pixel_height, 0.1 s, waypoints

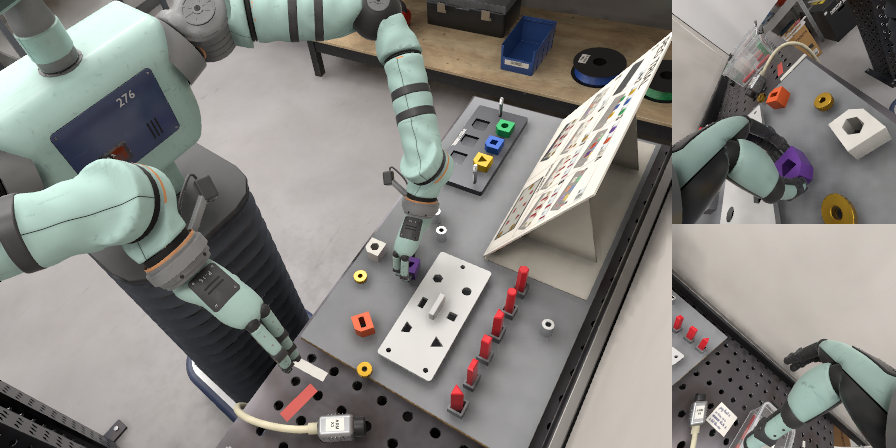R -175 499 255, 0 100 0, 76 0 -65, 81, tips 13 -10 103, 18 89 104, 3 89 105. L -8 829 543, 0 100 0, 41 0 91, 30, tips 13 -19 104, 18 -61 105, 3 -61 105. Base. Camera 866, -14 78 62, 98 18 0

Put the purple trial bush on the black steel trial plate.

R259332367500500500500 L407262040500501500485t501485496i499510498m500506498 B500499500
